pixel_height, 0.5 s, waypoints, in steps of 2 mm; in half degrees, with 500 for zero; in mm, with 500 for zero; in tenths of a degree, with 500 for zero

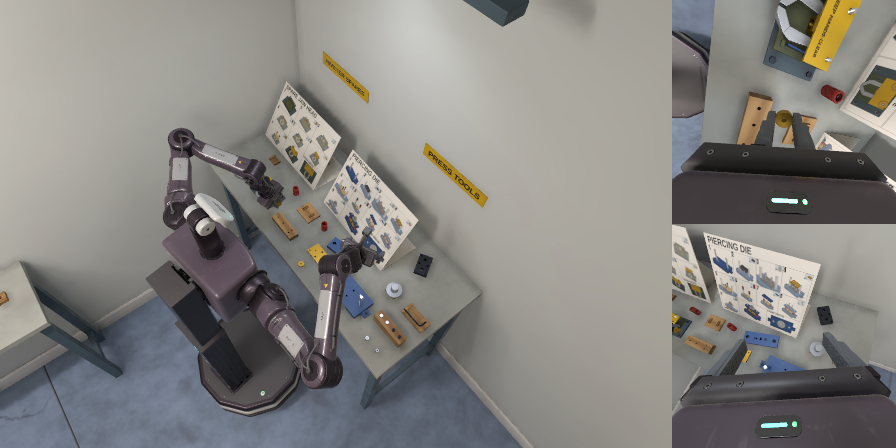R 116 1383 752, 30 73 61, 89 0 -45, 110. L -230 1647 1111, 23 95 21, 56 -31 77, 24. Base. Camera 2591, 1 85 52, 100 -1 0

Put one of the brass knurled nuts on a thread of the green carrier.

R365246604500500500500 L274190472487430488476 B500500500
